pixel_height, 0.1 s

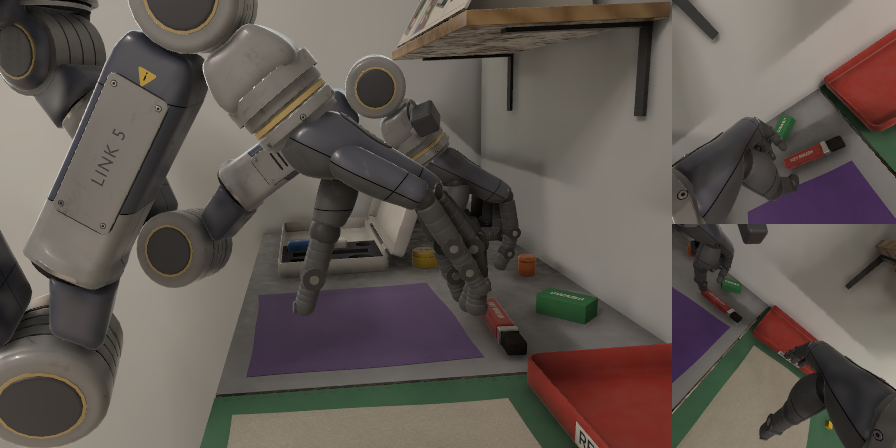R 29 141 386, 0 100 0, 100 0 6, 96, tips 15 -12 123, 21 106 124, 4 106 125, -13 107 122, -28 104 102. L 159 192 629, 0 100 -3, -99 0 -13, 25, tips 15 -19 124, 15 -74 126, 6 -44 74, -10 -40 66, -21 -39 59. Base. Camera 274, -1 22 98, 100 5 0

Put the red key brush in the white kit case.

R384293133500500500500 L497271074504513499499t500500500i500500500m500500500l500500500 B500500500
